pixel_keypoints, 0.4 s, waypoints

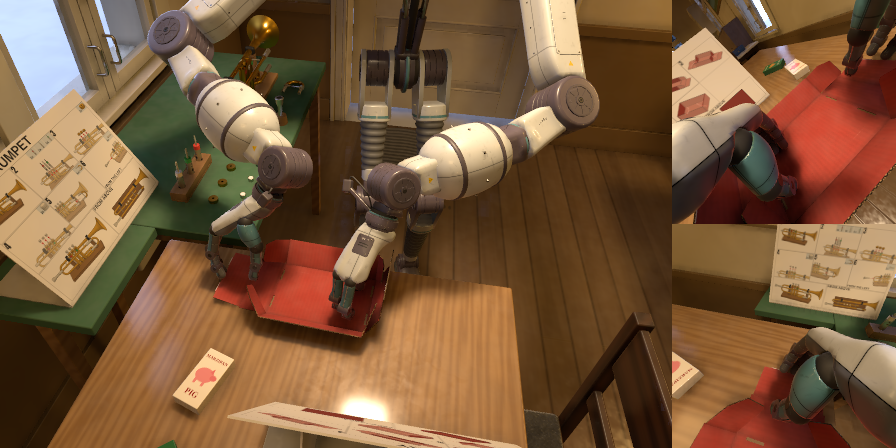R -209 99 1056, 3 95 31, -95 -7 29, 56, tips 21 23 153, 30 94 155, 6 104 157. L 34 149 1045, -1 73 69, 48 -60 64, 50, tips 21 -23 153, 30 -93 154, 6 -94 154. Camera 1591, 1 -72 -69

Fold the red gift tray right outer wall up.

R399478482420561484393558482t500500500i500500500m500476494 L517551510524590511507628507t505500501i500499501m500500500
